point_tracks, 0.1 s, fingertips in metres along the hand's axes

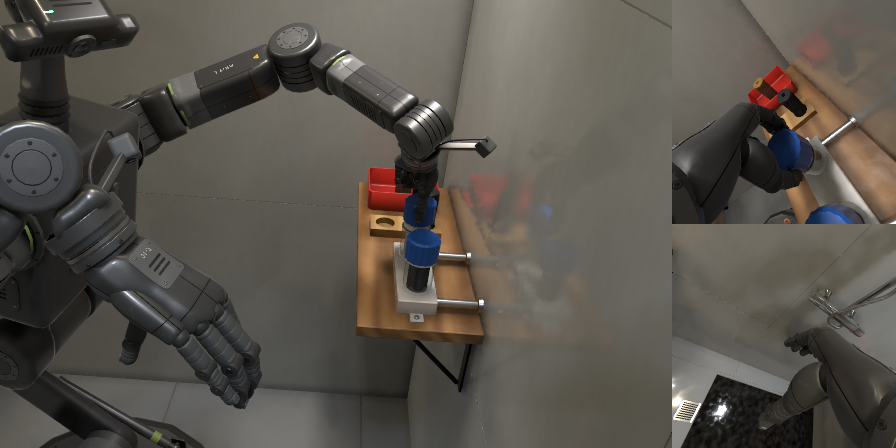R -137 130 568, -6 85 52, 98 15 -14, 96, tips 15 -12 123, 21 106 124, 4 106 125, -13 107 122, -28 104 102. L 156 -32 1137, -6 85 52, -16 50 -85, 52, tips 15 -12 124, 24 -80 126, 6 -79 125, -10 -43 56, -22 -42 51. Base. Camera 688, 6 -85 -52
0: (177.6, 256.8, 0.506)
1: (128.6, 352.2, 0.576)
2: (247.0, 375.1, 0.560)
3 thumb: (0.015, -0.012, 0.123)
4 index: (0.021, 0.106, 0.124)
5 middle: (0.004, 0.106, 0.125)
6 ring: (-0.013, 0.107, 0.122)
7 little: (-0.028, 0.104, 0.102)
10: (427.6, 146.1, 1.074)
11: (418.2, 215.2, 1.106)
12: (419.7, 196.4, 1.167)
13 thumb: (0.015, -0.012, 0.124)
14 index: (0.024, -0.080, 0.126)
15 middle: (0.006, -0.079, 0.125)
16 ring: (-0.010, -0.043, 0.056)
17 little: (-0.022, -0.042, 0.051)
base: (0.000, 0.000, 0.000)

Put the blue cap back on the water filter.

0: (177.6, 256.5, 0.506)
1: (128.6, 351.9, 0.576)
2: (247.0, 374.7, 0.561)
10: (427.0, 149.5, 1.079)
11: (417.8, 216.2, 1.117)
12: (419.0, 201.2, 1.165)
13 thumb: (0.016, -0.026, 0.123)
14 index: (0.023, -0.071, 0.125)
15 middle: (0.006, -0.072, 0.124)
17 little: (-0.021, -0.041, 0.051)
